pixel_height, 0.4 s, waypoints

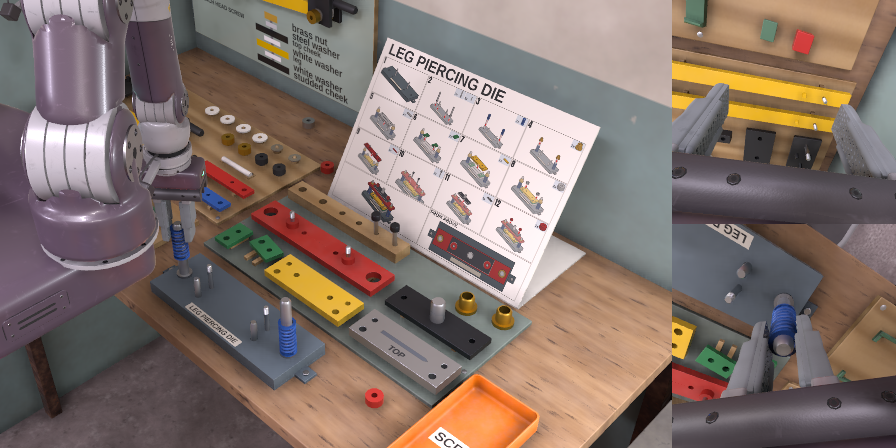R -245 833 1066, 0 100 -1, -100 0 9, 24. L -519 772 1508, 0 100 0, -71 0 71, 94. Base. Camera 934, 0 61 79, 100 0 0

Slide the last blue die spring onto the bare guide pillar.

R180247067501500500478 L062060162
